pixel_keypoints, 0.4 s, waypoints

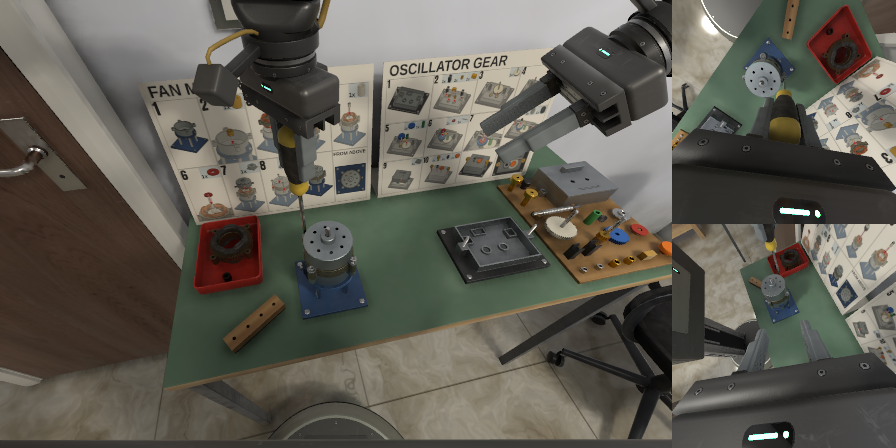R 199 -105 341, -70 45 54, 0 -77 64, 46. L -51 -78 368, -1 64 77, -71 -55 45, 29. Base. Head 0 50. Camera 510, 0 -64 -77

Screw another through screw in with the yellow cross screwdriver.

R786256502 L447268510456406491463419522 B500500500
